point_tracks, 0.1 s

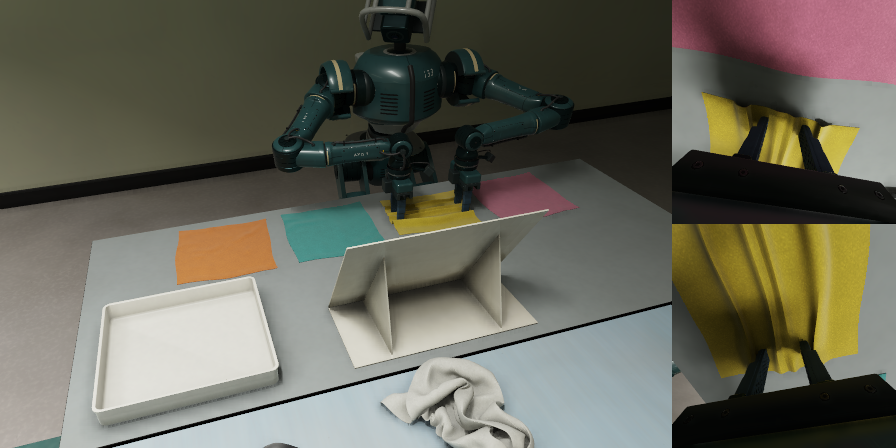R 179 -33 1549, 3 85 53, 23 51 -83, 44. L 374 -61 1585, 3 85 52, 22 51 -83, 43. Base. Camera 807, -2 -85 -53
0: (398.0, 174.6, 1.486)
1: (393.0, 206.4, 1.576)
2: (400.1, 217.1, 1.523)
10: (464.8, 166.1, 1.522)
11: (465.2, 207.8, 1.558)
12: (456.2, 197.7, 1.611)
base: (0.000, 0.000, 0.000)

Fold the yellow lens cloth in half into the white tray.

0: (397.7, 175.5, 1.488)
1: (392.6, 207.1, 1.578)
2: (399.8, 218.0, 1.525)
10: (464.8, 166.7, 1.522)
11: (465.1, 208.4, 1.559)
12: (456.1, 198.1, 1.612)
